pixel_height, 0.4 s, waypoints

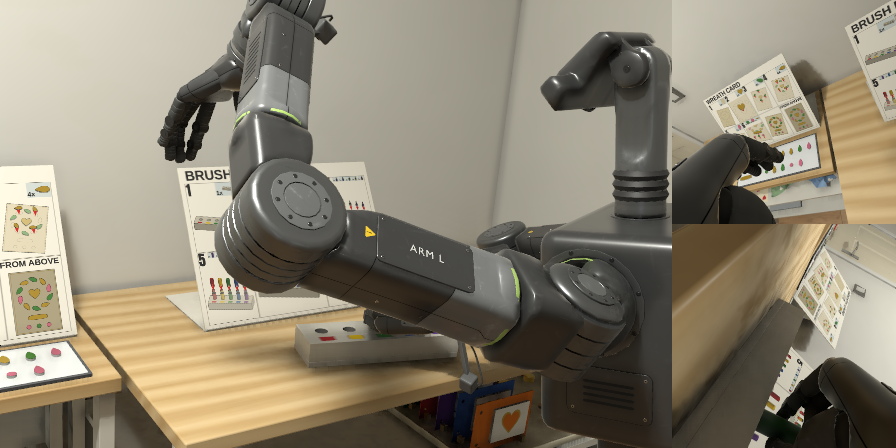R 110 471 1248, -30 22 93, -95 0 -30, 5, tips 15 32 123, 16 61 126, 7 45 63, -10 43 56, -22 42 51. L -134 177 976, 0 100 0, 81 0 -58, 96, tips 15 12 123, 21 -106 124, 4 -106 125, -13 -107 122, -28 -104 102. Base. Camera 543, 2 25 97, 100 -8 0

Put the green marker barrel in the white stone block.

R377318062500500500495t502517494i503482493m500500500r500500500l500500500 L219158366500500500500 B500500500
